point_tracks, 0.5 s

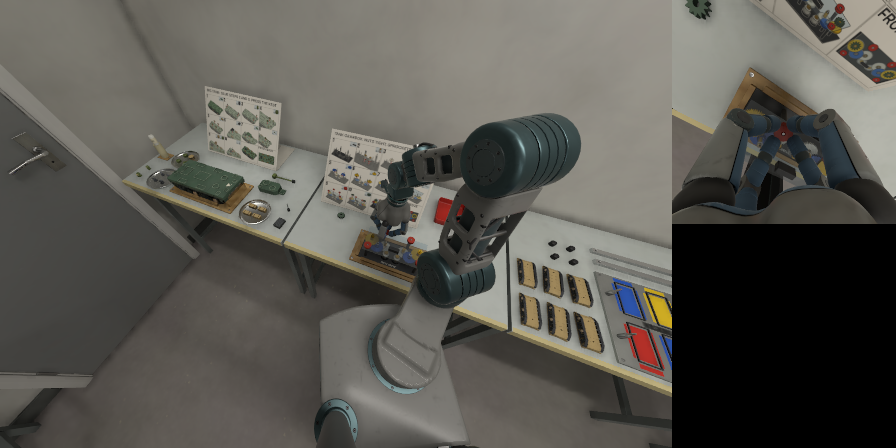R 178 22 791, 0 58 81, 84 45 -32, 19, tips 0 -19 157, 18 0 157, 0 19 157, -20 0 157. Base. Camera 755, 0 -58 -82
0: (392.6, 207.7, 0.693)
1: (380.4, 226.7, 0.797)
2: (390.5, 231.8, 0.785)
3: (0.000, -0.019, 0.157)
4: (0.018, 0.000, 0.157)
5: (0.000, 0.019, 0.157)
6: (-0.020, 0.000, 0.157)
base: (0.000, 0.000, 0.000)

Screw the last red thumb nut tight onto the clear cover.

0: (392.5, 207.8, 0.693)
1: (383.2, 226.9, 0.797)
2: (387.6, 231.8, 0.785)
3: (0.000, -0.015, 0.155)
4: (0.011, 0.000, 0.153)
5: (0.001, 0.011, 0.153)
6: (-0.014, 0.000, 0.154)
